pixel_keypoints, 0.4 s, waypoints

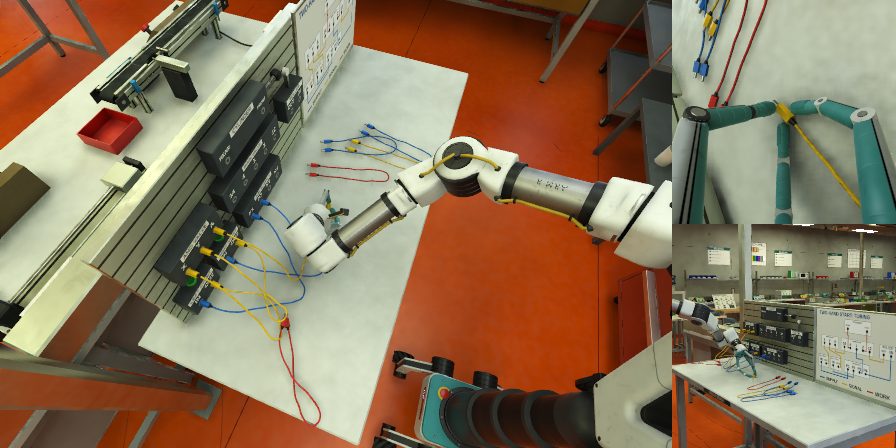R -26 -53 1044, 16 -26 95, -18 94 29, 19, tips 0 -17 199, 14 7 198, -14 7 198. Base. Camera 899, 2 -49 -87

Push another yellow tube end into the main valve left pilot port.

R483488501492468503490479499t500504501i480490493m520490493 B500500500
